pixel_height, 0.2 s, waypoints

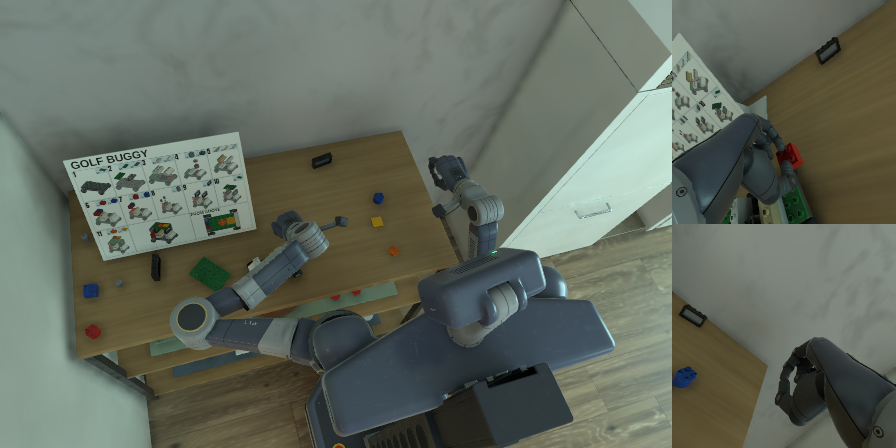R 371 1117 771, -14 87 48, -32 -50 80, 0, tips 17 40 105, 20 51 107, 7 44 67, -10 42 60, -22 40 55. L -14 1196 594, 0 100 1, 46 1 -89, 7, tips 18 -30 107, 18 -62 108, 6 -44 67, -10 -42 59, -22 -40 53. Base. Camera 1268, 8 88 47, 100 -9 0

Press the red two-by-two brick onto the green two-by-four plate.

R432172151500500500500t501502499i500498500m500500500r500500500l501500500 L289246066499496500493t500496498i500503498m500500499r500500499l500499500 B500500500
